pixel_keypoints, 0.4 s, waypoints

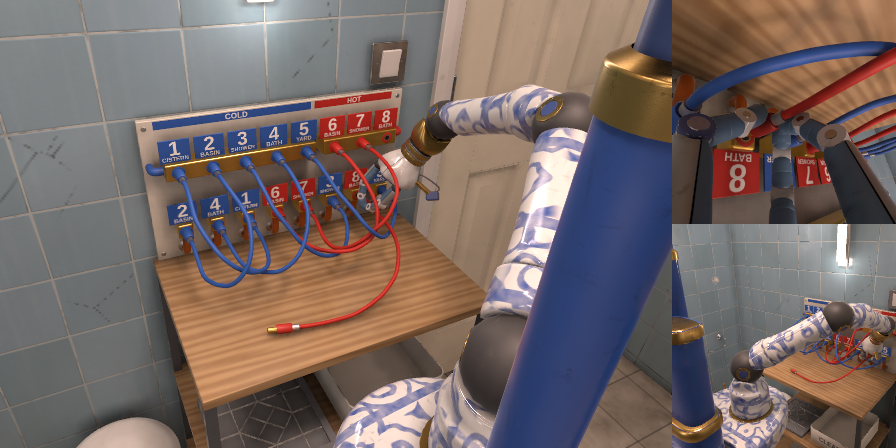R 67 -43 1148, -57 63 53, -64 6 -76, 7, tips 0 -26 145, 3 1 145, -7 1 148. Base. Camera 675, 4 -84 -54

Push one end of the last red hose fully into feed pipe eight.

R561408509533464517519464500t500527486i467482466m539481462 B500500500
